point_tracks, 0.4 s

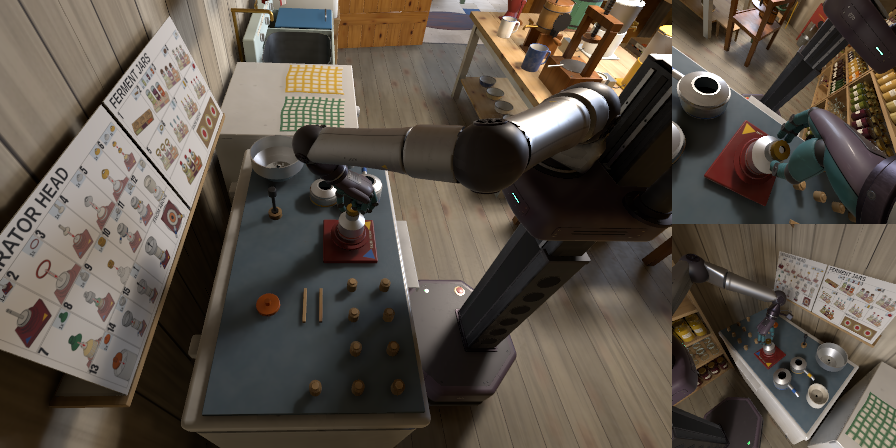R 44 -42 875, -8 63 77, 100 2 9, 37, tips 15 21 125, 24 72 125, 7 73 125, -10 40 66, -22 39 60. Base. Camera 801, 4 -64 -77
0: (358.5, 171.7, 0.782)
1: (341.1, 206.4, 0.873)
2: (363.1, 206.9, 0.878)
3: (0.015, 0.021, 0.125)
4: (0.024, 0.072, 0.125)
5: (0.007, 0.073, 0.125)
6: (-0.010, 0.040, 0.066)
7: (-0.022, 0.039, 0.060)
base: (0.000, 0.000, 0.000)

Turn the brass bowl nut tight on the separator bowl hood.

0: (358.5, 172.0, 0.781)
1: (347.1, 213.7, 0.858)
2: (357.3, 199.8, 0.891)
3: (0.015, 0.021, 0.124)
7: (-0.021, 0.039, 0.060)
